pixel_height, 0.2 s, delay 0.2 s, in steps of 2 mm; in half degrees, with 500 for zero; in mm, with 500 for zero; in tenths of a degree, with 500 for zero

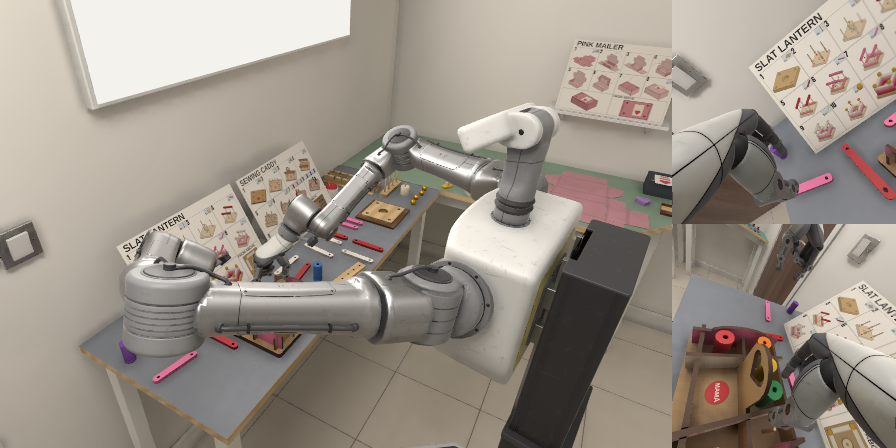R -168 822 1008, 2 100 0, -92 2 -38, 30, tips 13 18 134, 16 81 135, 7 47 80, -11 43 72. L -360 748 797, -1 100 0, 86 1 -52, 24, tips 14 -23 134, 17 -78 135, 7 -47 80, -11 -43 72. Base. Camera 1720, 1 52 85, 100 -2 0

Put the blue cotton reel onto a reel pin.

R285269456500530501498t500502500i500500500m500500500r500499499 L178313486500500500501t499500500i500500500m500500500r500500500 B500500500
